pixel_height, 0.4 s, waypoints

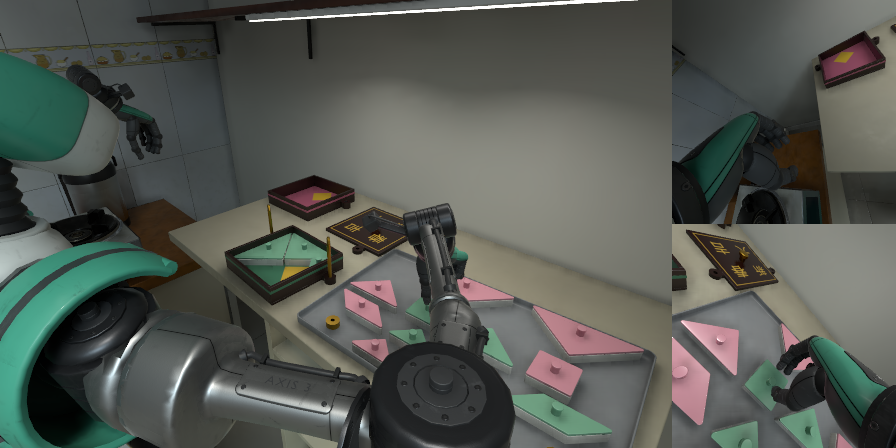R 166 458 602, 0 100 0, 49 0 87, 25, tips 15 27 125, 23 67 126, 6 67 125, -10 41 66, -22 39 59. L -512 285 1012, 1 100 0, -39 1 -92, 36, tips 15 -22 125, 21 -72 126, 4 -73 125, -12 -73 122, -27 -75 109. Base. Camera 529, -1 46 89, 100 3 0

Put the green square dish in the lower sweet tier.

R429295060500500500501t500500500i500500500m500500500l500500501 L147151244500500500501t500500500m500500500r500500500l500500500
